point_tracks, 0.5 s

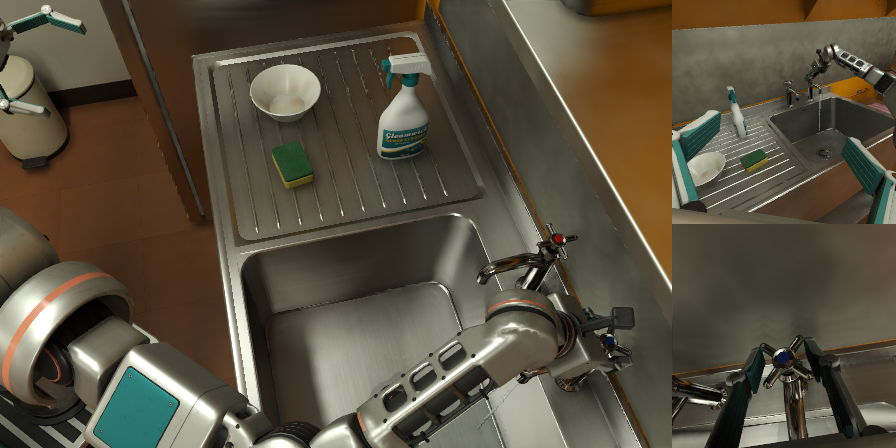R 410 178 878, 72 20 67, 25 82 -51, 52. L -433 -247 938, 96 27 0, -27 93 -24, 144. Camera 1915, 0 -53 -85
0: (572.1, 336.1, 0.798)
1: (596.2, 319.6, 0.897)
2: (620.0, 364.2, 0.860)
10: (-6.8, 48.6, 0.939)
11: (45.4, 114.5, 0.919)
12: (83.8, 25.3, 0.958)

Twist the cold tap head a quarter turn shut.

0: (565.6, 311.2, 0.817)
1: (607.6, 328.4, 0.888)
2: (609.6, 356.7, 0.865)
10: (-7.1, 48.8, 0.938)
11: (45.1, 114.6, 0.919)
12: (83.5, 25.5, 0.958)
